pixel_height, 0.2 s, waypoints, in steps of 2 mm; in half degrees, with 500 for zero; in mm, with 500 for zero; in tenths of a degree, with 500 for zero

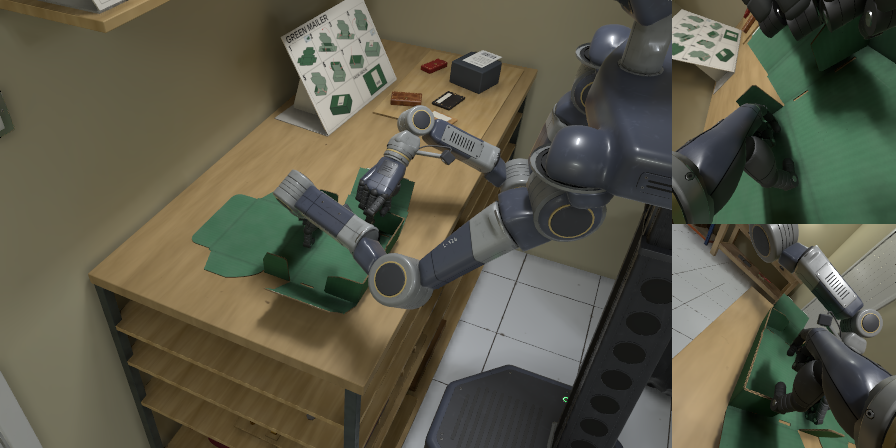R 91 866 1059, -23 95 -19, -47 -28 -83, 28, tips 15 17 107, 16 77 107, 6 44 74, -10 40 67, -21 39 60. L -44 944 1098, -8 100 2, -33 -1 -94, 28, tips 16 -17 107, 16 -76 107, 6 -44 74, -10 -40 66, -21 -39 59. Base. Camera 1762, 0 64 77, 100 0 0

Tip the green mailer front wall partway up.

R369216461506500493501t498500500i500500500m500500500l500500500 L315240403499500499501t501500501i499498503m500500500r500500499l501500501 B500500500
